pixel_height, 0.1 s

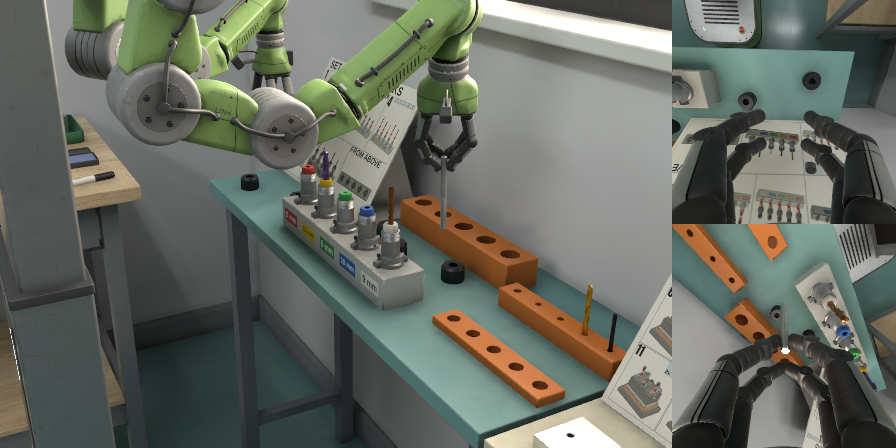R 172 408 1232, 4 97 25, -99 1 13, 4, tips 18 -9 147, 18 12 148, -18 6 146, -18 -5 146. L -141 467 1719, 1 100 0, -45 0 89, 42, tips 18 29 146, 18 -29 147, -18 -29 146, -18 29 146. Base. Camera 655, 0 39 92, 100 1 0

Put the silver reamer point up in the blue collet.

R413142257500500501496t500511495i500482492m500489495r500512494 L273113188500500500499t500500500i500500500m500501500r500500500 B500500500
